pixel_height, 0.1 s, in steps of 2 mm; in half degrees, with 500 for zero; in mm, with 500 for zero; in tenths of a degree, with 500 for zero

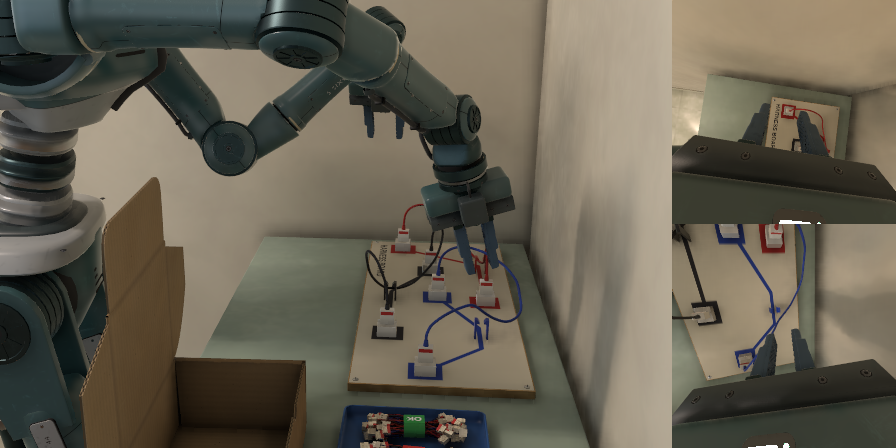R 196 413 1102, 25 96 14, 96 -26 5, 22. L 86 315 1495, 7 87 49, 99 1 -16, 39. Base. Camera 1335, 0 31 95, 100 0 0

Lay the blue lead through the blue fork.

R480262459500507501500 L384129510
